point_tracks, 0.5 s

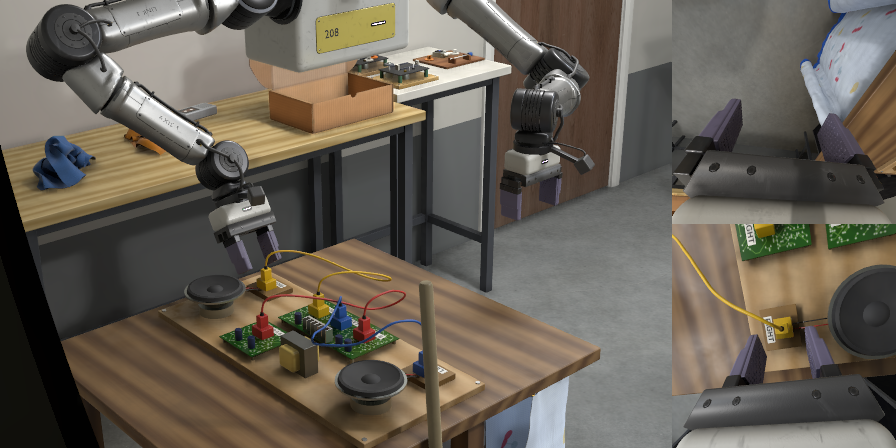R -133 62 1815, 36 93 -6, -77 26 -58, 50. L 348 -36 1913, 2 92 38, -76 26 -60, 94. Base. Camera 807, -2 -92 -38
0: (231.8, 193.7, 1.822)
1: (273.1, 253.7, 1.836)
2: (239.7, 265.2, 1.795)
10: (532.4, 138.8, 1.868)
11: (508.3, 210.9, 1.879)
12: (549.5, 194.8, 1.947)
base: (0.000, 0.000, 0.000)

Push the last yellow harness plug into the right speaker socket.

0: (210.7, 150.0, 1.796)
1: (252.7, 211.2, 1.810)
2: (218.4, 221.8, 1.769)
10: (532.2, 138.9, 1.868)
11: (508.1, 211.0, 1.879)
12: (549.3, 194.9, 1.947)
